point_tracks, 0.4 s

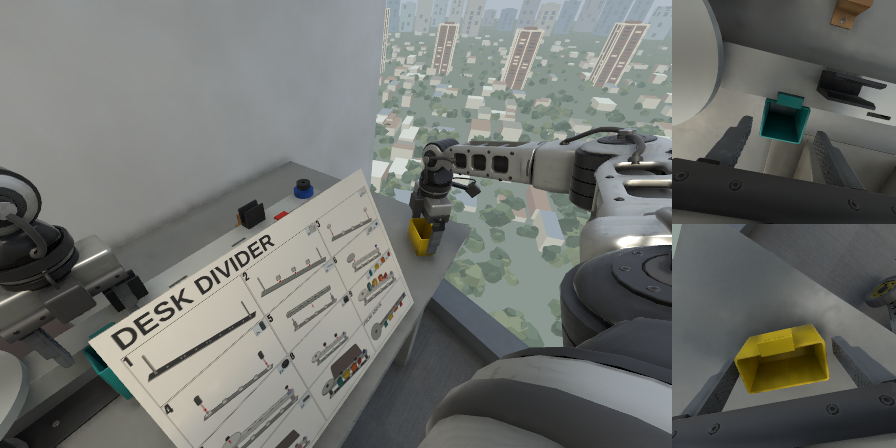R 219 22 720, 0 79 62, 11 61 -78, 107. L -307 141 374, -1 78 62, 60 -49 63, 72. Base. Head -40 38. Camera 1252, 0 -79 -62
0: (432.0, 190.9, 0.646)
1: (414.0, 216.8, 0.770)
2: (431.6, 249.3, 0.670)
10: (42.3, 267.7, 0.300)
11: (136.4, 307.1, 0.403)
12: (57.3, 358.5, 0.346)
base: (0.000, 0.000, 0.000)
head: (-0.700, 0.664)

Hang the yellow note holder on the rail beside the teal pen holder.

0: (432.1, 190.7, 0.646)
1: (415.8, 219.7, 0.759)
2: (429.4, 245.2, 0.680)
10: (42.4, 267.6, 0.300)
11: (136.4, 307.1, 0.403)
12: (57.3, 358.4, 0.346)
